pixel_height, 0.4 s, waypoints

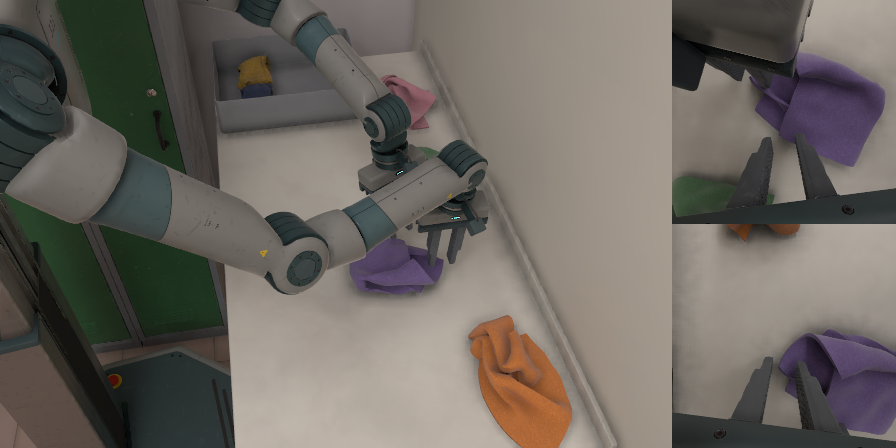R 196 991 829, -2 100 6, -99 0 -17, 30. L 115 973 896, 14 98 -12, -84 5 -54, 30. Base. Camera 1029, -1 73 68, 100 1 0

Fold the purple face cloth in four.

R439263017493484515503 L398226055 B500500500
